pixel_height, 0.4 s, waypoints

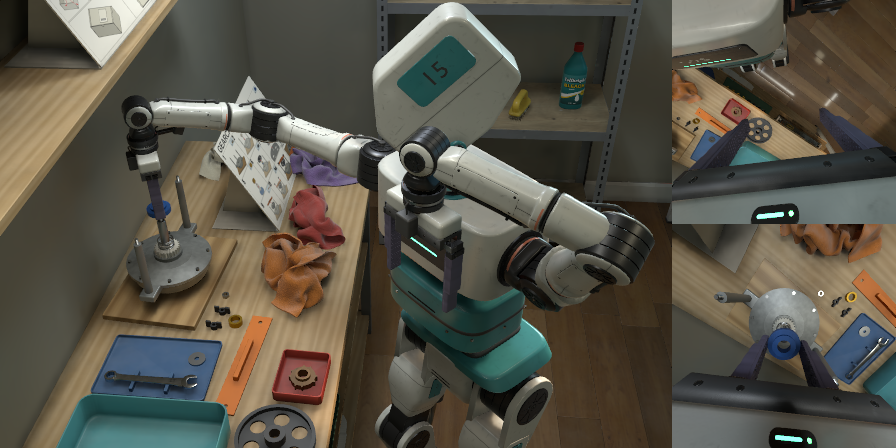R -476 1093 1527, 0 100 0, 31 0 -95, 57. L 107 883 990, 0 100 0, 60 0 -80, 128. Base. Camera 1330, -3 61 80, 100 4 0

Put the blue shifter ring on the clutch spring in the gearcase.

R159217204500500500492 L420281447
